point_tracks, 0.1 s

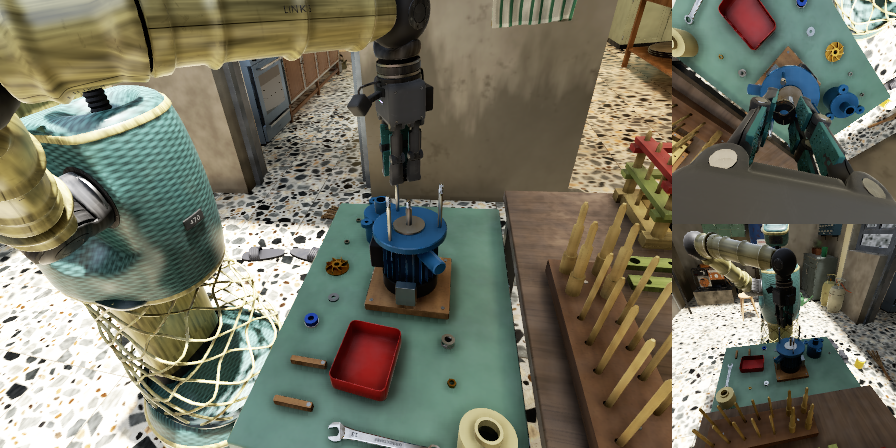R 110 -95 625, 12 81 57, -21 -54 82, 25. Camera 597, -13 -81 -57
0: (398.0, 95.3, 0.557)
1: (404.8, 172.4, 0.607)
2: (395.3, 161.3, 0.644)

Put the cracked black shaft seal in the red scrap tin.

0: (381.2, 107.7, 0.518)
1: (387.8, 187.9, 0.572)
2: (382.7, 177.3, 0.601)
